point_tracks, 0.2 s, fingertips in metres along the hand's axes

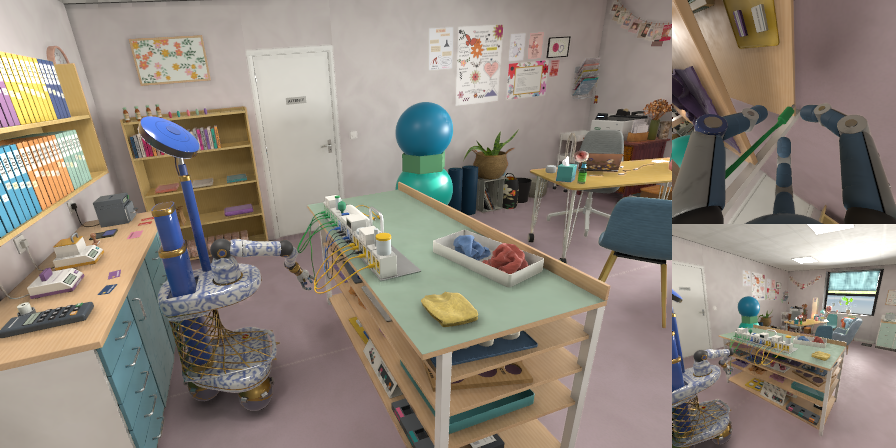R -162 412 2460, 54 63 57, -84 30 46, 44, tips 0 -30 146, 26 15 147, -26 15 147. Base. Camera 1660, -8 -93 -36
0: (300.9, 273.8, 2.392)
1: (315.0, 282.4, 2.446)
2: (307.5, 284.4, 2.475)
3 thumb: (0.000, -0.030, 0.146)
4 index: (0.026, 0.015, 0.147)
5 middle: (-0.026, 0.015, 0.147)
base: (0.000, 0.000, 0.000)

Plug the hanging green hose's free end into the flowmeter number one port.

0: (302.8, 275.5, 2.399)
1: (316.9, 284.1, 2.452)
2: (309.4, 286.1, 2.481)
